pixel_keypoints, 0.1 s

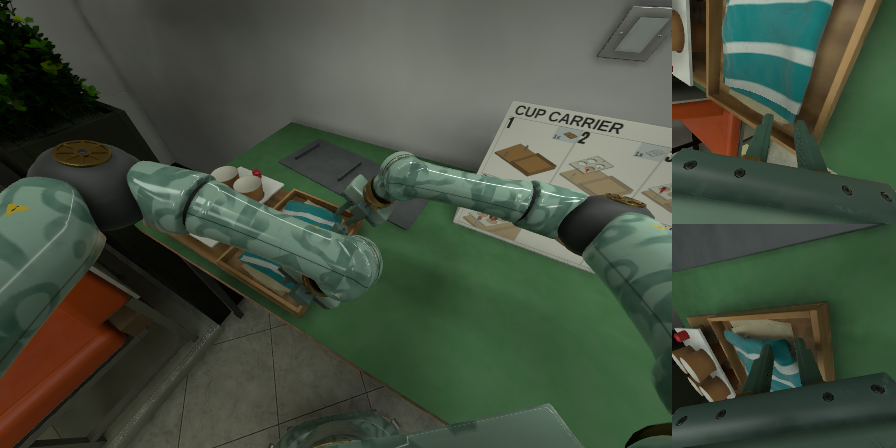R 24 -20 588, -49 33 80, 71 69 15, 28. L -85 124 461, -49 34 81, 72 67 16, 28. Base. Head -9 49. Camera 483, 0 -66 -75

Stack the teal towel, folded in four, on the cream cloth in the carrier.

R542453469506475475518493474 L490572448473600460453574459
